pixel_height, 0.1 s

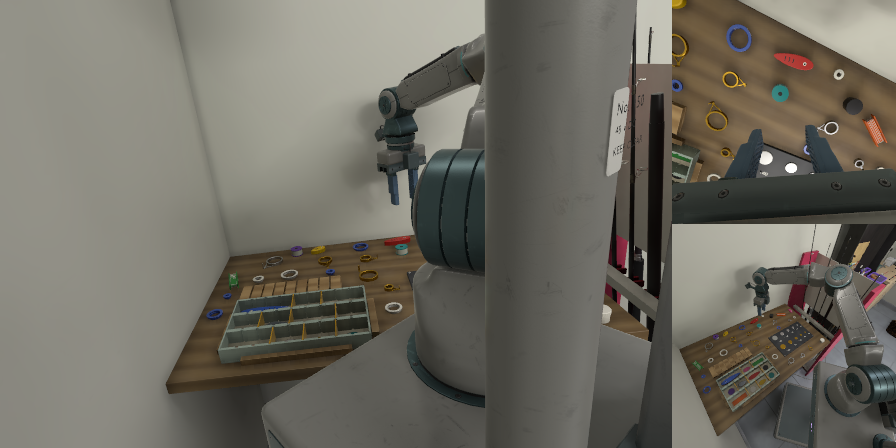R 127 330 1002, 0 100 0, 86 0 51, 46. Base. Camera 485, -4 35 93, 99 12 0

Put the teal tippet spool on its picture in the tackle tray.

R403198151 B500500500
